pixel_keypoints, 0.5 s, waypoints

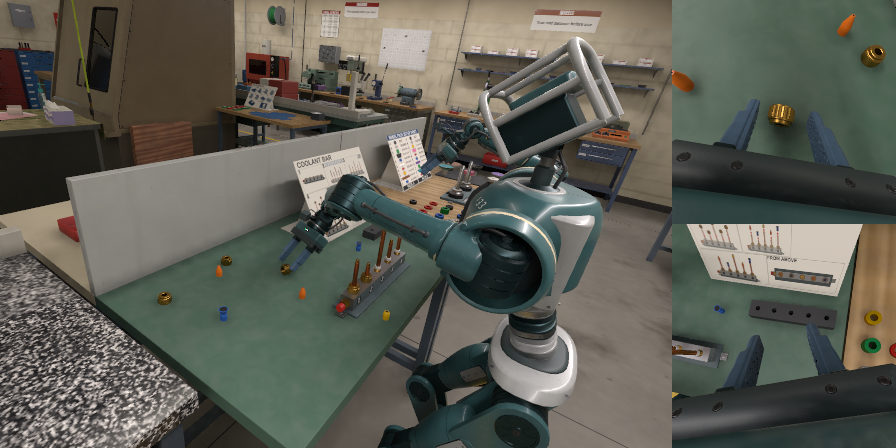R 319 -197 1282, -68 60 43, 22 -40 89, 50. L -140 111 1044, -63 77 -10, -59 -39 70, 55. Base. Camera 586, 10 -90 -42

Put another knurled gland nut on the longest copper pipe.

R614383500 L477518507446556507458574507
